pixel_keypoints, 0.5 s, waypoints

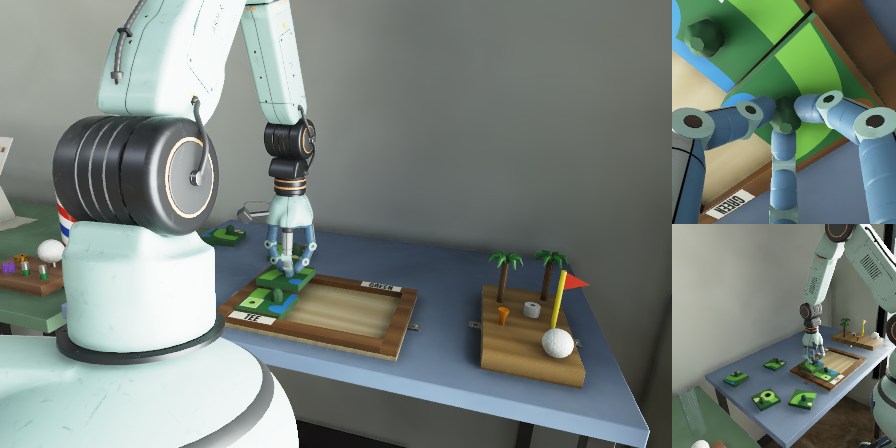R -91 85 902, -3 96 28, 2 -28 96, 14, tips 0 -14 146, 14 8 146, -12 7 146. Base. Camera 410, 4 -96 -29

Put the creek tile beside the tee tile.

R454481503453572511454566496t500519490i477485484m525486483 B500500500
